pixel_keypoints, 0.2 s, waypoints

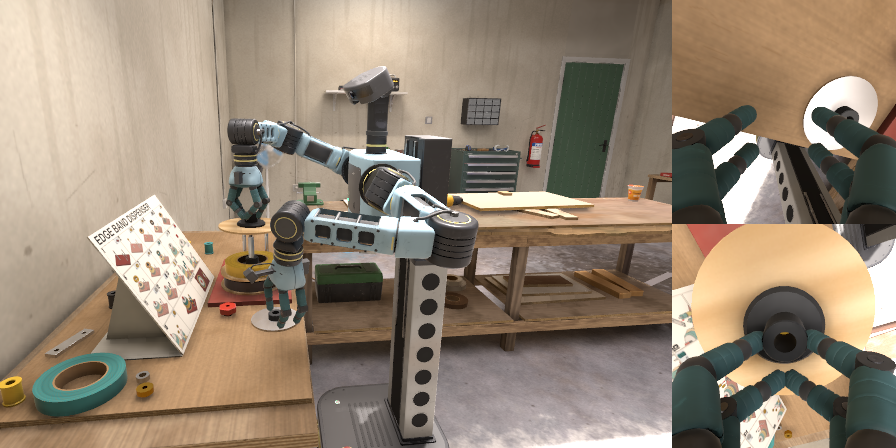R -240 -25 1094, -1 97 26, 97 8 -23, 27, tips 18 -21 130, 19 22 131, -19 6 126, -19 -5 126. L -115 191 879, -13 89 43, -50 -43 75, 44, tips 18 30 131, 19 -30 131, -19 -30 131, -19 30 131. Base. Camera 1322, 2 -97 -26

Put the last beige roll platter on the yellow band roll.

R409430505407495503417496506t501522491i500468485m500486492r500514491 L451558501441617498452640503t500500500i500500500m500500500r500500500 B500500500
